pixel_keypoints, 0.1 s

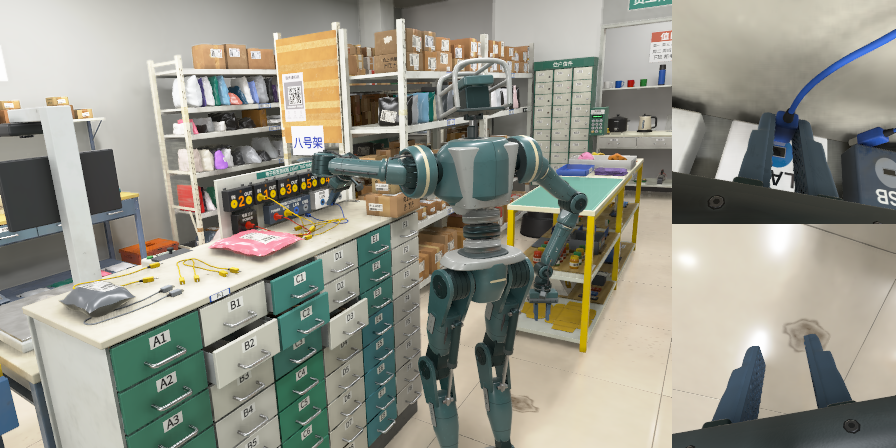R 862 391 2082, 7 97 23, -99 4 15, 34. L -20 -97 2151, -38 77 52, -59 22 -77, 16. Base. Camera 1515, -6 -97 -24

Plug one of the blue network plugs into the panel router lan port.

L504431500492464503495463497 B500500500
